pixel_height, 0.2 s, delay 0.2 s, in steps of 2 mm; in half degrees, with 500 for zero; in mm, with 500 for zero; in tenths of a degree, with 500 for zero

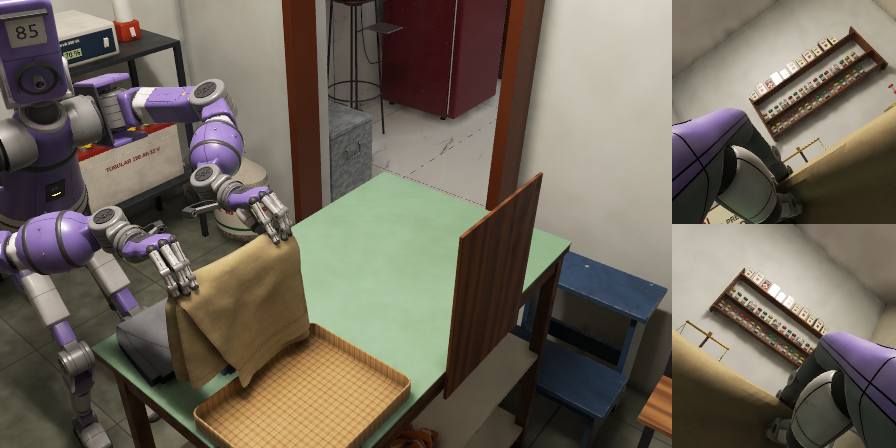R -266 687 879, 59 57 -57, 41 -82 -40, 3, tips 15 33 124, 21 51 126, 4 51 128, -13 47 122. L -126 687 1024, 59 57 -57, -41 82 40, 2, tips 15 -33 125, 22 -51 126, 2 -50 126, -13 -49 123. Base. Camera 1766, -1 54 84, 100 2 0

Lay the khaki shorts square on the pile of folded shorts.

R182290528500500500497t504535483i498477488m502485491r500500500 L268242529500500500498t505461482i496523488m503511493r500502499 B500500500
